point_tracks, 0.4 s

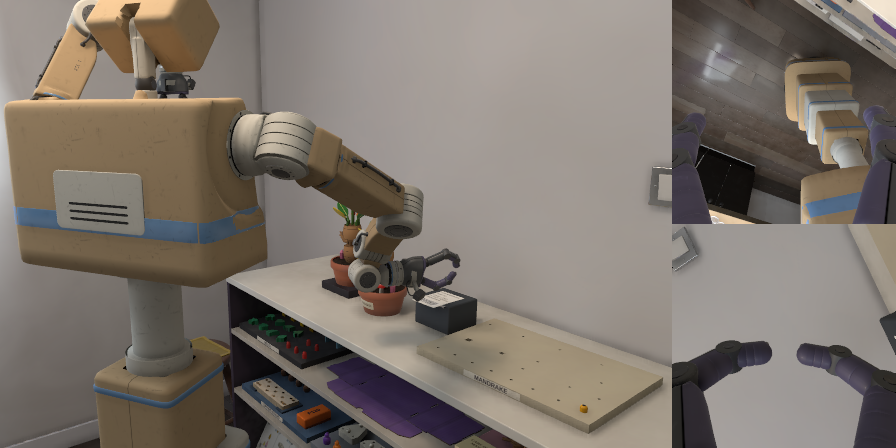R 296 110 1360, 98 -4 21, -11 75 66, 18, tips 0 -17 130, 0 17 130. L -424 -243 1480, 0 98 20, 92 7 -37, 126, tips 0 75 146, 0 -74 147. Base. Camera 565, -1 -98 -20
0: (410.1, 271.3, 1.336)
1: (459.2, 262.9, 1.348)
2: (455.3, 273.7, 1.373)
3: (0.000, -0.017, 0.130)
4: (0.000, 0.017, 0.130)
10: (171.2, 83.7, 1.456)
11: (197.0, 131.0, 1.453)
12: (151.7, 130.2, 1.508)
13: (0.000, 0.075, 0.146)
14: (0.000, -0.074, 0.147)
base: (0.000, 0.000, 0.000)

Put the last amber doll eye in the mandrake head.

0: (410.5, 271.5, 1.335)
1: (459.6, 263.0, 1.347)
2: (455.7, 273.8, 1.372)
10: (171.2, 83.2, 1.455)
11: (197.1, 130.6, 1.452)
12: (151.7, 129.8, 1.506)
base: (0.027, -0.077, -0.121)
